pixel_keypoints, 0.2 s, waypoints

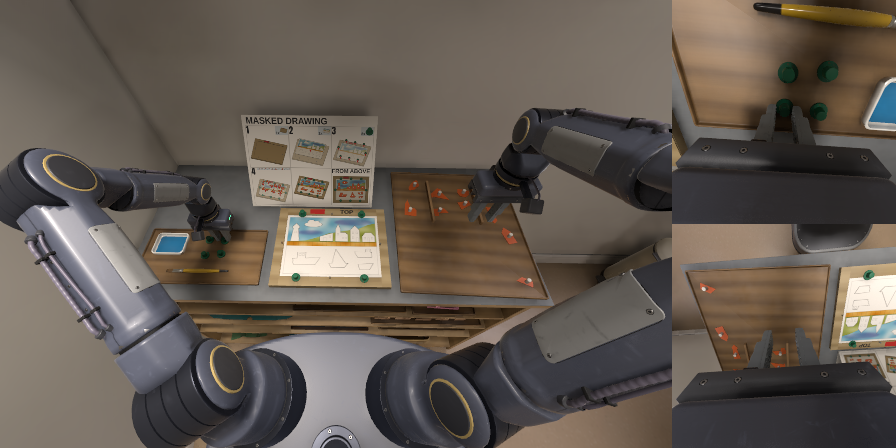R 328 -19 611, 0 56 83, -100 0 0, 30. L -359 41 862, 0 56 83, -100 -2 1, 21. Base. Head 0 56. Camera 768, 0 -56 -83

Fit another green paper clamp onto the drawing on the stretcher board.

R673431500655486500632486500 L373488510384521509391520509 B500501500 E504499
